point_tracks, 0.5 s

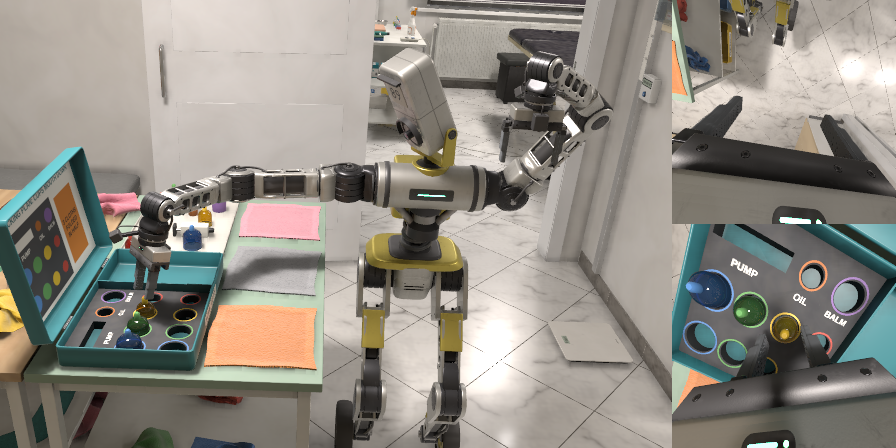R -459 156 1606, -23 93 27, -65 -35 68, 46. L 445 -153 1555, -5 90 43, 100 5 1, 110. Base. Camera 955, 5 -90 -43
0: (150.7, 241.7, 1.573)
1: (149.3, 294.1, 1.584)
2: (136.8, 282.6, 1.628)
10: (536.9, 106.1, 1.503)
11: (555.5, 158.2, 1.556)
12: (499.6, 155.4, 1.554)
base: (0.000, 0.000, 0.000)

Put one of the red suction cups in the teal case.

0: (154.8, 220.1, 1.624)
1: (149.2, 271.1, 1.633)
2: (140.2, 257.9, 1.687)
